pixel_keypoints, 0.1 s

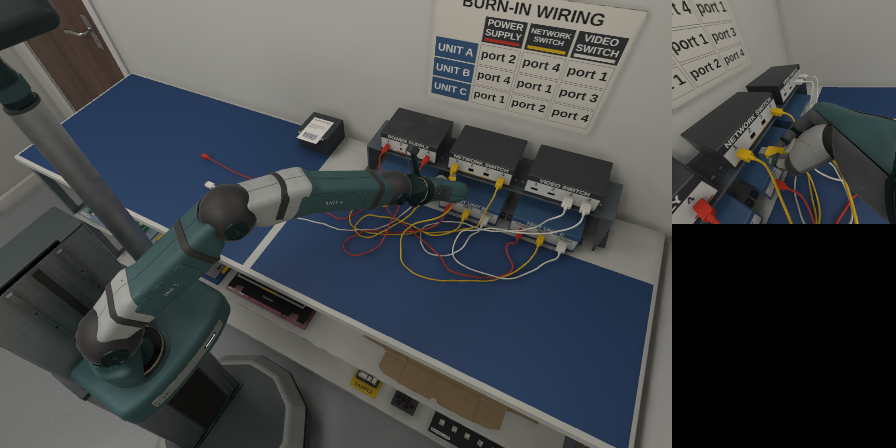R 293 -102 1049, 29 -23 93, 92 31 -21, 3, tips 17 33 125, 17 58 126, 6 45 63. Base. Camera 1819, -10 -61 -78

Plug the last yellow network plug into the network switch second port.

R628448507626434505632437507t502518494i502480492 B500500500
